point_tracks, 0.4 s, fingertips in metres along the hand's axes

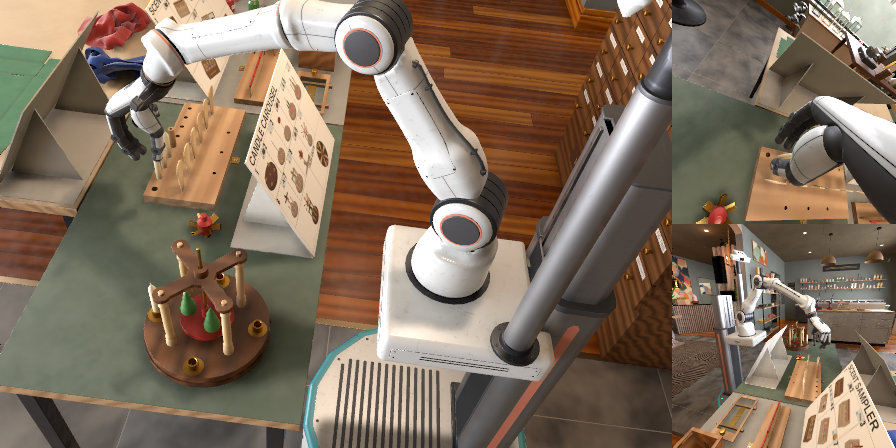R -415 -159 1315, 8 71 70, -92 -22 33, 28, tips 21 42 176, 33 91 178, 9 91 177, -14 57 94, -30 56 85. Base. Camera 1059, 9 -67 -74
0: (128.1, 104.4, 1.231)
1: (154.8, 152.8, 1.307)
2: (136.9, 148.8, 1.323)
3 thumb: (0.021, 0.042, 0.176)
4 index: (0.033, 0.091, 0.178)
5 middle: (0.009, 0.091, 0.177)
6 ring: (-0.014, 0.057, 0.094)
7 little: (-0.030, 0.056, 0.085)
base: (0.000, 0.000, 0.000)

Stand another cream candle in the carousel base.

0: (139.6, 106.3, 1.310)
1: (162.5, 153.2, 1.383)
2: (146.5, 148.3, 1.402)
3 thumb: (0.022, 0.042, 0.177)
4 index: (0.034, 0.091, 0.178)
5 middle: (0.009, 0.092, 0.177)
7 little: (-0.030, 0.056, 0.084)
